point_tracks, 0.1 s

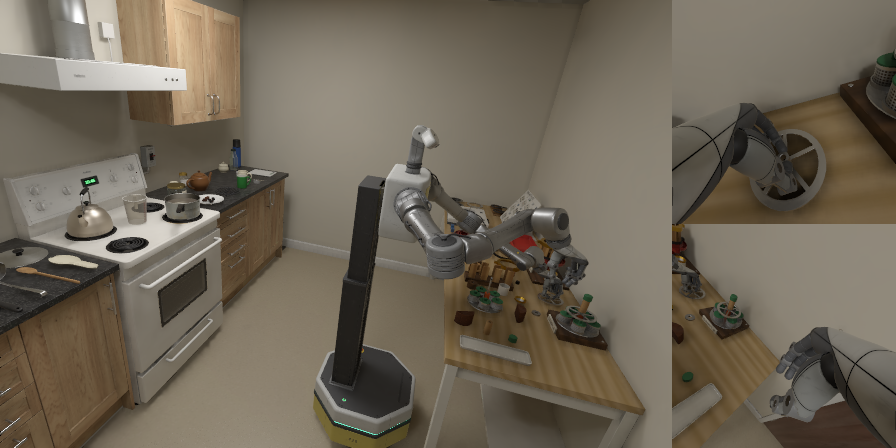R 718 182 1144, -9 92 37, 100 8 6, 33, tips 15 26 134, 25 75 135, 7 75 135, -11 43 71. L 1074 372 1788, -10 99 8, -99 -10 2, 3, tips 17 -37 122, 19 -65 123, 7 -47 73, -11 -44 64. Base. Camera 1772, 9 -92 -37
0: (572.0, 246.0, 1.100)
1: (551.3, 279.1, 1.143)
2: (567.1, 280.2, 1.146)
3: (0.015, 0.026, 0.134)
4: (0.025, 0.075, 0.135)
5: (0.007, 0.075, 0.135)
6: (-0.011, 0.043, 0.071)
10: (553.2, 273.8, 1.778)
11: (547.3, 297.1, 1.788)
12: (551.9, 297.6, 1.788)
13: (0.017, -0.037, 0.122)
14: (0.019, -0.065, 0.123)
15: (0.007, -0.047, 0.073)
16: (-0.011, -0.044, 0.064)
base: (0.000, 0.000, 0.000)

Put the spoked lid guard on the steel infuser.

0: (571.8, 245.8, 1.100)
1: (551.2, 278.9, 1.143)
2: (566.9, 280.0, 1.146)
3: (0.014, 0.026, 0.134)
10: (553.3, 271.3, 1.761)
11: (546.2, 294.5, 1.774)
12: (550.6, 295.3, 1.770)
13: (0.018, -0.048, 0.118)
14: (0.020, -0.055, 0.119)
15: (0.007, -0.047, 0.070)
16: (-0.011, -0.045, 0.061)
